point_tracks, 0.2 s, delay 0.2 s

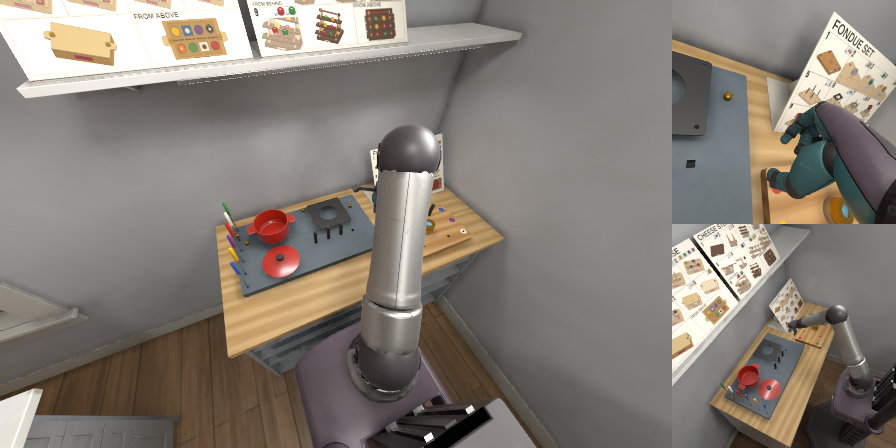R 166 -76 947, 1 63 78, 12 -77 63, 22, tips 15 21 124, 15 73 125, 7 44 74, -10 40 66, -21 39 60. Base. Camera 831, 0 -65 -76
0: (378.4, 183.2, 0.854)
1: (374.3, 208.7, 0.934)
2: (374.4, 201.6, 0.960)
3: (0.015, 0.021, 0.124)
4: (0.015, 0.073, 0.125)
5: (0.007, 0.044, 0.074)
6: (-0.010, 0.040, 0.066)
7: (-0.021, 0.039, 0.060)
base: (0.000, 0.000, 0.000)

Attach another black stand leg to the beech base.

0: (352.9, 189.5, 0.844)
1: (352.2, 214.7, 0.924)
2: (349.3, 207.4, 0.950)
5: (0.006, 0.043, 0.074)
6: (-0.010, 0.041, 0.066)
